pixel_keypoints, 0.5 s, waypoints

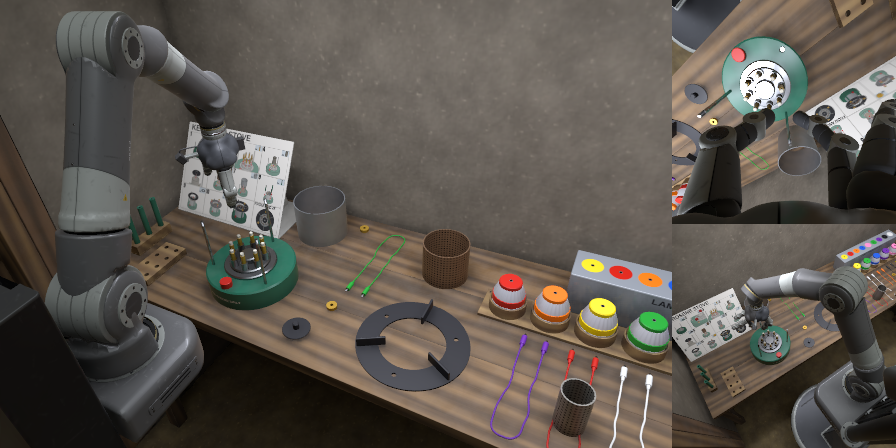R -278 -76 1348, 6 78 62, -37 -56 74, 24, tips 0 -25 176, 30 123 159, 0 23 178, -30 125 157. Base. Camera 1764, -8 -81 -58

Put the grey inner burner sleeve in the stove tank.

R383395501394460503392449498t500500500i500502498m500500500r500499500 B568497440
